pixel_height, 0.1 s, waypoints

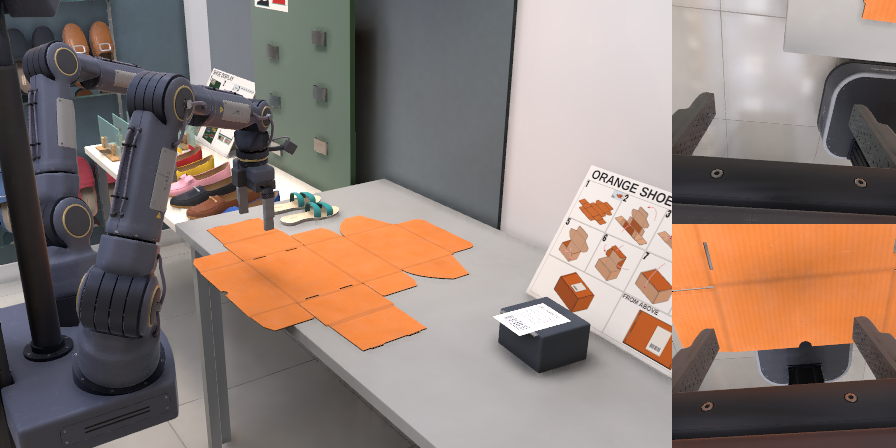R -181 587 1522, 0 100 0, 54 0 -84, 110. L -452 590 1854, 0 100 0, 54 0 -84, 110. Base. Camera 738, 0 37 93, 100 1 0

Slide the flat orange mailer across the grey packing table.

R256233110500500500500 L163171148500500500500 B500500500
